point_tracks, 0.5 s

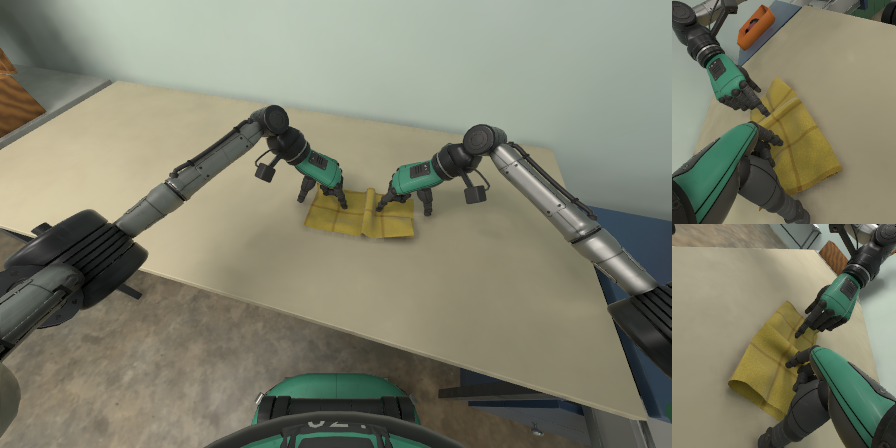R 157 -34 590, 4 55 84, -99 -11 12, 69, tips 15 -12 123, 16 101 125, 6 43 74, -10 40 66, -22 39 60. L -28 -53 602, -3 54 84, -99 -14 6, 67, tips 15 12 123, 15 -97 126, 6 -44 74, -10 -41 65, -21 -40 59. Base. Head 0 45. Camera 1253, 0 -59 -81
0: (412.0, 172.7, 0.490)
1: (420.2, 210.8, 0.585)
2: (382.1, 207.0, 0.596)
3: (0.015, -0.012, 0.123)
4: (0.016, 0.101, 0.125)
5: (0.006, 0.043, 0.074)
6: (-0.010, 0.040, 0.066)
7: (-0.022, 0.039, 0.060)
10: (322.9, 164.5, 0.502)
11: (305.9, 198.7, 0.605)
12: (341.2, 203.6, 0.600)
13: (0.015, 0.012, 0.123)
14: (0.015, -0.097, 0.126)
15: (0.006, -0.044, 0.074)
16: (-0.010, -0.041, 0.065)
17: (-0.021, -0.040, 0.059)
base: (0.000, 0.000, 0.000)
head: (0.001, 0.786)

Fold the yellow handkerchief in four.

0: (409.2, 173.7, 0.495)
1: (418.7, 211.4, 0.589)
2: (381.0, 208.1, 0.601)
4: (0.017, 0.098, 0.126)
7: (-0.021, 0.039, 0.060)
10: (325.2, 166.7, 0.506)
11: (306.8, 200.2, 0.609)
12: (342.3, 205.4, 0.605)
13: (0.015, 0.012, 0.124)
14: (0.016, -0.098, 0.125)
base: (0.000, 0.000, -0.001)
